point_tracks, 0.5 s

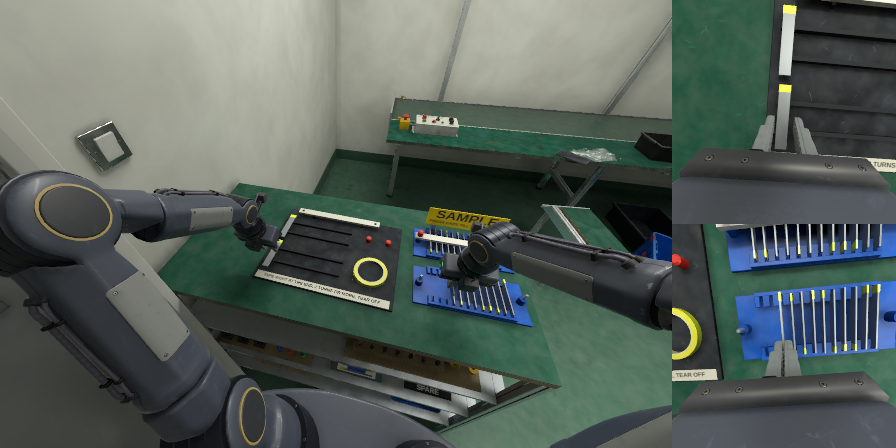R 303 154 639, 6 53 85, 97 16 -16, 2. L -202 69 755, 9 44 89, 96 19 -19, 27. Base. Camera 635, 0 -72 -70
0: (471.1, 264.8, 0.538)
1: (447.6, 281.8, 0.641)
2: (456.5, 283.5, 0.638)
10: (254.0, 229.1, 0.648)
11: (276.0, 247.1, 0.751)
12: (262.1, 243.9, 0.760)
base: (0.000, 0.000, 0.000)

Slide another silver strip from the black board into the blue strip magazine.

0: (467.4, 269.2, 0.555)
1: (445.5, 285.3, 0.658)
2: (453.4, 286.8, 0.655)
10: (254.0, 229.0, 0.648)
11: (276.0, 247.1, 0.750)
12: (262.1, 243.9, 0.759)
